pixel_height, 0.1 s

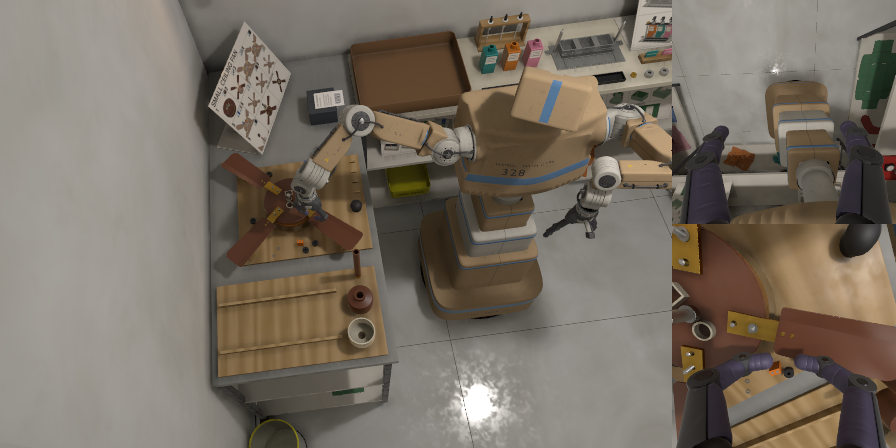R -191 1647 872, 0 100 0, 89 0 -46, 22, tips 0 -20 130, 0 19 131. L 643 1602 769, 0 100 0, -99 0 -12, 126, tips 0 75 146, 0 -74 147. Base. Camera 1754, -6 89 45, 100 7 0

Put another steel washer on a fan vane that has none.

R313219109500556500499i500500500 L569230152 B500500500
